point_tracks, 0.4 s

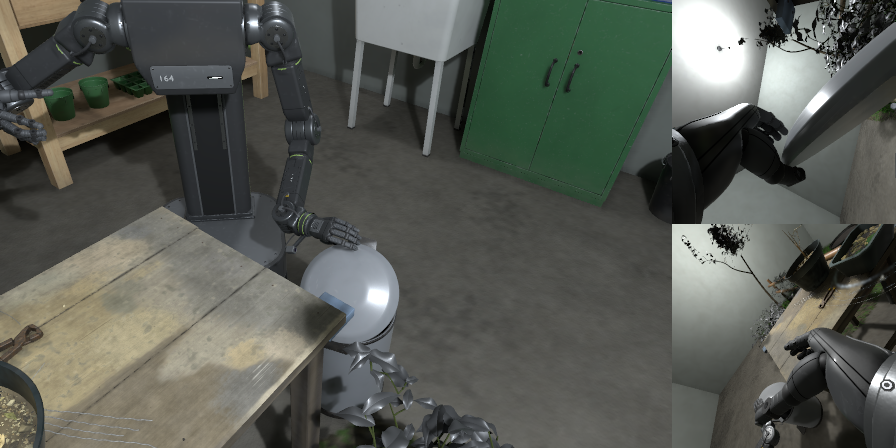R -555 -216 897, 97 -2 25, 16 81 -56, 81, tips 13 -10 103, 18 89 104, 3 90 105, -11 90 102, -24 88 86. L 39 57 1194, 90 43 11, -18 12 98, 50, tips 13 -8 105, 18 -70 105, 3 -71 105, -10 -71 103, -24 -73 91. Camera 1292, 5 -78 -62
0: (-31.5, 106.4, 0.866)
1: (46.8, 91.5, 0.925)
2: (37.1, 127.6, 0.869)
3: (0.013, -0.010, 0.103)
4: (0.018, 0.089, 0.104)
5: (0.003, 0.090, 0.105)
6: (-0.011, 0.090, 0.102)
7: (-0.024, 0.088, 0.086)
10: (307.6, 225.1, 1.180)
11: (347.7, 246.6, 1.228)
12: (353.6, 244.5, 1.160)
13: (0.013, -0.008, 0.105)
14: (0.018, -0.070, 0.105)
15: (0.003, -0.071, 0.105)
16: (-0.010, -0.071, 0.103)
17: (-0.024, -0.073, 0.091)

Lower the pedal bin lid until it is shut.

0: (-31.7, 106.3, 0.866)
1: (46.7, 91.4, 0.925)
2: (37.0, 127.5, 0.868)
10: (328.2, 226.5, 1.258)
11: (359.0, 255.0, 1.305)
12: (370.5, 247.4, 1.246)
14: (0.017, -0.070, 0.105)
17: (-0.024, -0.074, 0.092)
